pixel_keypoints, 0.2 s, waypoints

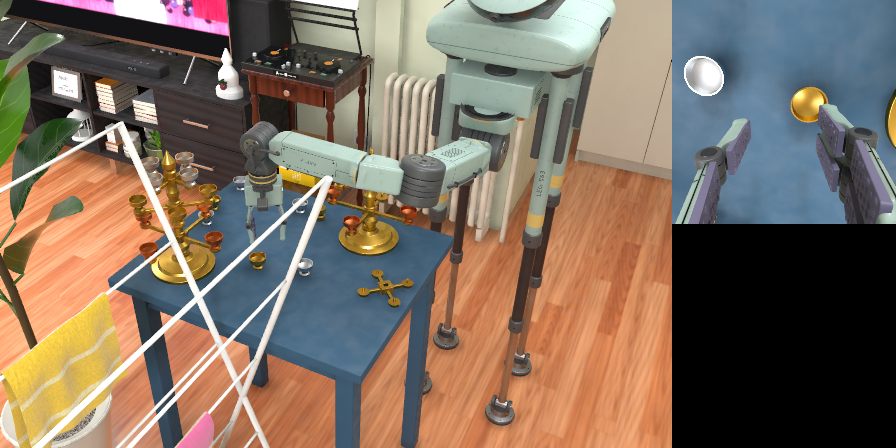R -164 22 1666, 1 83 56, -100 3 -3, 57. Base. Camera 1044, 0 -83 -56

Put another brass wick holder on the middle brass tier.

R419461505438523505406525504 B500500500
